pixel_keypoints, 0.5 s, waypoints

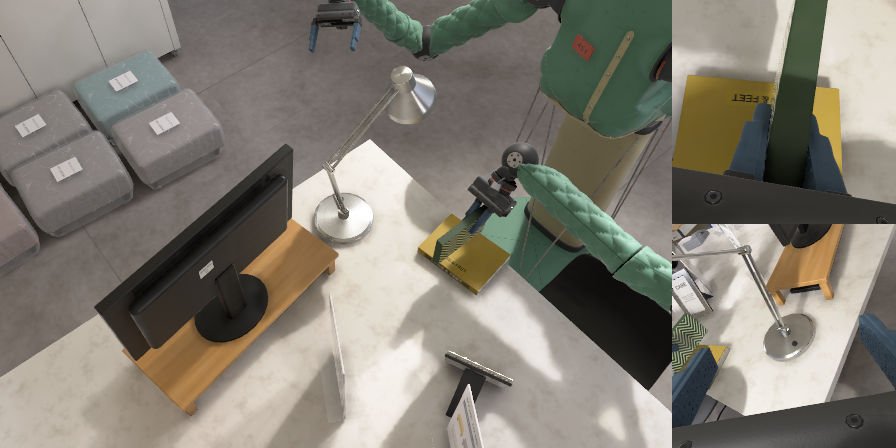R -10 -484 1705, -17 96 -21, -92 -8 37, 110. L 344 4 1611, -51 77 39, -63 -64 43, 21. Camera 1498, -2 -54 -84

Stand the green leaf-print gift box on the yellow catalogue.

R502176500517233500474235500 L667450514636500511641508517
